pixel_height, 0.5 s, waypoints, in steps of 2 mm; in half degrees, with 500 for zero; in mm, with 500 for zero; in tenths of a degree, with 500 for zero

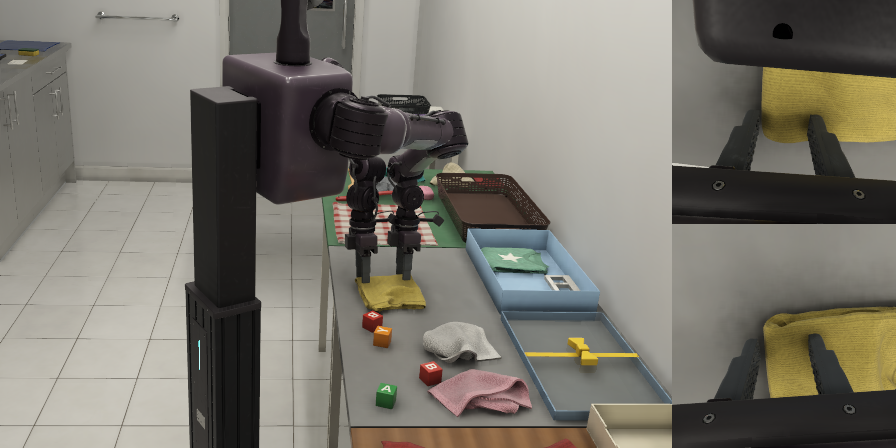R 215 872 1885, 0 99 -14, 24 -14 -96, 41. L 107 872 1857, 5 99 -13, 24 -14 -96, 41. Base. Camera 1705, 2 37 93, 100 -4 0

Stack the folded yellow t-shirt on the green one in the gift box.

R402274412500500499500 L362277412 B500500500
